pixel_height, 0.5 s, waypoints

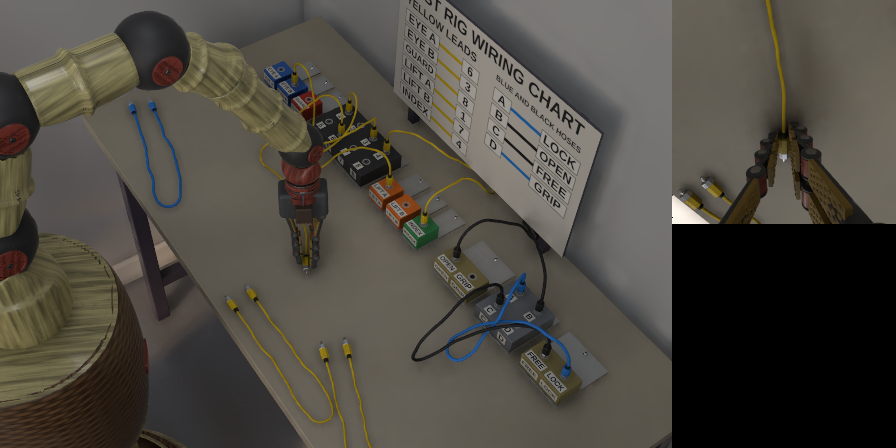R -49 1480 1121, 2 99 -13, 100 -1 6, 13. Base. Camera 1502, 1 78 63, 100 -1 0

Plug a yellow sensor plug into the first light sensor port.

R304244052500500501487 B500500500
